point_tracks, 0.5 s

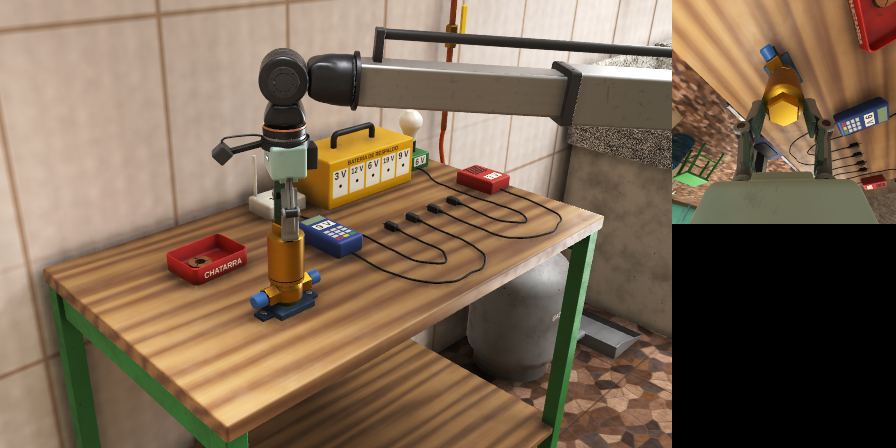R -77 0 1081, -1 91 42, -25 -41 88, 51. Camera 602, 2 -91 -42
0: (283.8, 148.5, 1.031)
1: (289.5, 232.3, 1.050)
2: (280.7, 213.6, 1.112)

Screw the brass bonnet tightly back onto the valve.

0: (283.6, 148.4, 1.031)
1: (302.4, 228.8, 1.062)
2: (268.0, 216.6, 1.101)
